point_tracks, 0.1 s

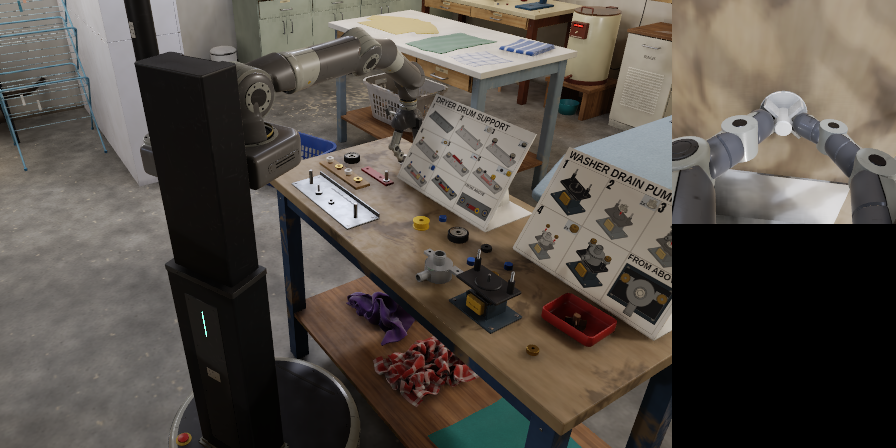R 246 -244 2022, 2 86 51, 80 -32 51, 16, tips 0 -21 175, 30 124 157, 0 18 178, -30 125 156. Base. Camera 866, -2 -86 -51
0: (406.1, 121.8, 1.960)
1: (400.9, 155.3, 2.013)
2: (408.4, 152.7, 2.031)
3: (0.000, -0.021, 0.175)
4: (0.030, 0.124, 0.157)
5: (0.000, 0.018, 0.178)
6: (-0.030, 0.125, 0.156)
base: (0.000, 0.000, 0.000)

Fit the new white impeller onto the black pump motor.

0: (405.9, 121.6, 1.960)
1: (401.4, 154.9, 2.014)
2: (407.4, 152.7, 2.029)
3: (0.000, -0.018, 0.176)
4: (0.030, 0.125, 0.157)
5: (0.000, 0.013, 0.178)
6: (-0.030, 0.126, 0.156)
